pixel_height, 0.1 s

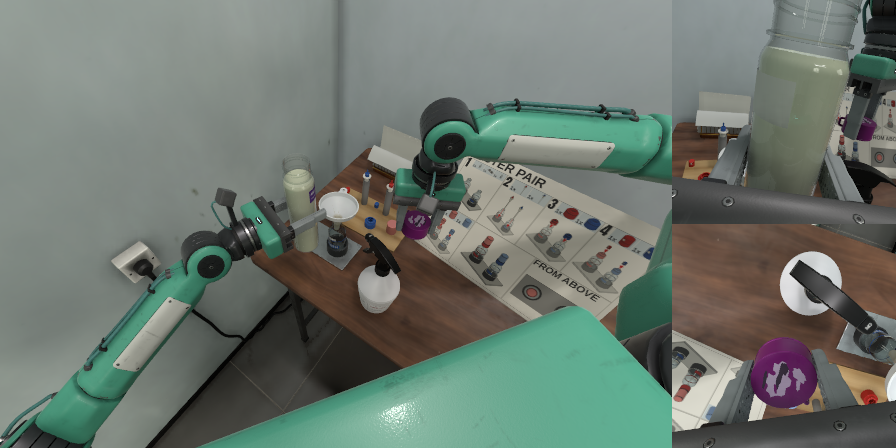R 158 429 362, 0 100 -1, -99 0 15, 52. L -49 398 388, 81 1 58, 58 0 -81, 55. Base. Head -18 49. Camera 667, 0 76 65, 100 0 0

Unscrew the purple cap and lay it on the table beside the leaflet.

R430237200500529500490 L310204270500500500490 B500500500
